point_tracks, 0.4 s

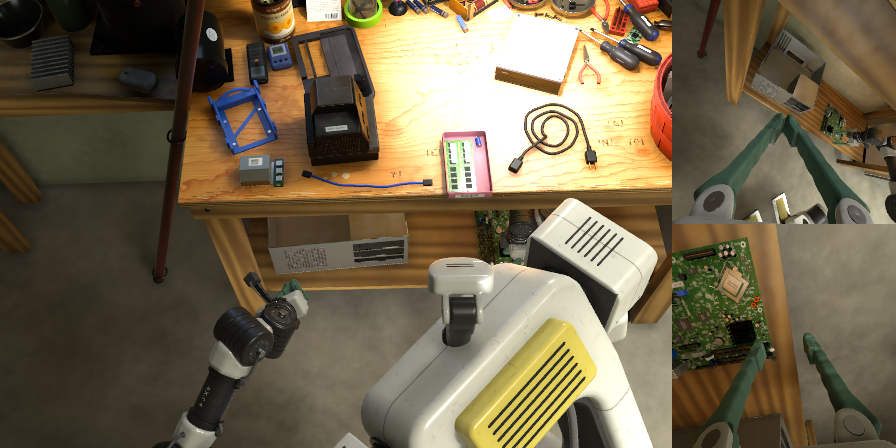R 498 108 2139, 7 50 86, 0 87 -50, 60. L -96 142 1657, 10 -25 96, 88 -43 -20, 0. Camera 2258, -7 -50 -86
0: (515.8, 240.7, 2.035)
1: (508.5, 248.6, 2.159)
2: (511.8, 273.6, 2.119)
10: (282.5, 307.2, 1.541)
11: (295.5, 285.7, 1.655)
12: (287.6, 289.5, 1.659)

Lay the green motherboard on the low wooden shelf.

done
